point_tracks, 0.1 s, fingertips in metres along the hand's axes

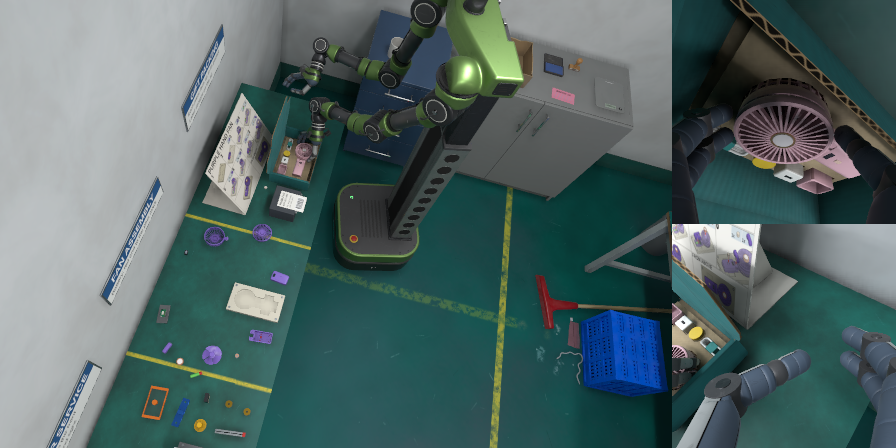R -196 -597 2157, -75 58 32, -49 -81 31, 28, tips 0 12 133, 12 57 147, -12 57 147. L -143 -340 2189, -45 48 75, 38 86 -33, 88, tips 0 53 145, 12 -51 147, -12 -52 147. Base. Camera 2666, 14 -43 -89
0: (311.3, 74.1, 2.119)
1: (294.3, 95.8, 2.150)
2: (289.4, 88.1, 2.165)
3 thumb: (0.000, 0.012, 0.133)
4 index: (0.012, 0.057, 0.147)
5 middle: (-0.012, 0.057, 0.147)
10: (315.0, 133.1, 2.099)
11: (308.3, 158.9, 2.172)
12: (300.0, 139.9, 2.207)
13 thumb: (0.000, 0.053, 0.145)
14 index: (0.012, -0.051, 0.147)
15 middle: (-0.012, -0.052, 0.147)
base: (0.000, 0.000, 0.000)

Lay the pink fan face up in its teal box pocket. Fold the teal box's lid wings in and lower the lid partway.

0: (311.3, 74.1, 2.119)
1: (294.3, 95.8, 2.149)
2: (289.4, 88.1, 2.165)
3 thumb: (0.000, 0.013, 0.133)
4 index: (0.012, 0.058, 0.147)
10: (314.9, 132.9, 2.099)
11: (308.4, 159.1, 2.171)
12: (299.8, 139.5, 2.207)
13 thumb: (0.000, 0.055, 0.145)
14 index: (0.012, -0.054, 0.147)
15 middle: (-0.012, -0.054, 0.146)
